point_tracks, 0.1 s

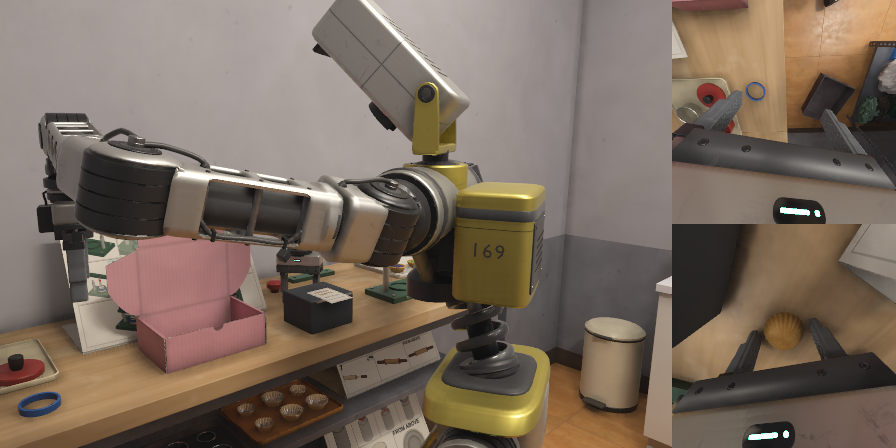R -91 191 1328, 0 98 18, -98 -3 18, 68. L -371 83 753, 0 98 18, 41 16 -90, 110. Base. Camera 434, 0 -98 -18
0: (298.8, 252.1, 1.307)
1: (316.1, 298.7, 1.321)
2: (282.8, 296.7, 1.336)
10: (72.2, 198.1, 0.731)
11: (78.2, 292.8, 0.695)
12: (80.8, 269.2, 0.811)
base: (0.000, 0.000, 0.000)

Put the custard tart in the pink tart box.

0: (298.9, 252.4, 1.308)
1: (315.5, 299.1, 1.321)
2: (283.4, 297.1, 1.336)
10: (72.3, 198.3, 0.732)
11: (78.4, 293.0, 0.695)
12: (81.0, 269.3, 0.811)
